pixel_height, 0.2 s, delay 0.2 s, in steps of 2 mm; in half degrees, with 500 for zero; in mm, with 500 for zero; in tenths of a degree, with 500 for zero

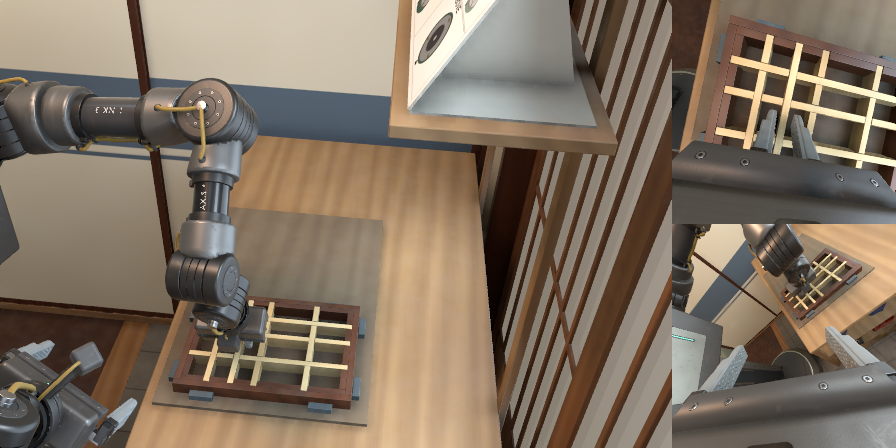R -272 691 552, 10 59 80, 84 38 -39, 110. L -136 968 868, 4 91 42, 100 0 -9, 22. Base. Camera 1804, 2 63 78, 100 -3 0

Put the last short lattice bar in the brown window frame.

R083379557 L230310452478503487500 B500500500
